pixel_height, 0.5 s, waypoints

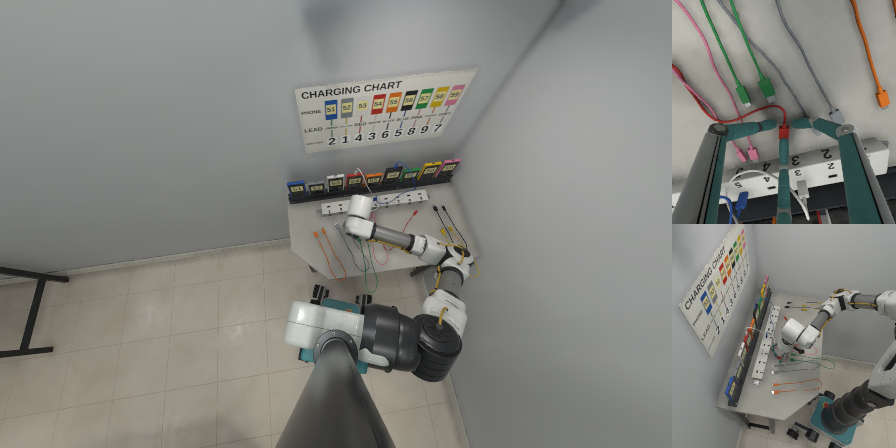R 87 1064 410, 2 99 17, -79 -9 61, 27, tips 0 -20 200, 17 10 200, -17 10 200. Base. Camera 1080, 0 93 36, 100 0 0

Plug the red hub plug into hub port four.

R355223012500500500496t500502499i497498499m502499499 B500500500
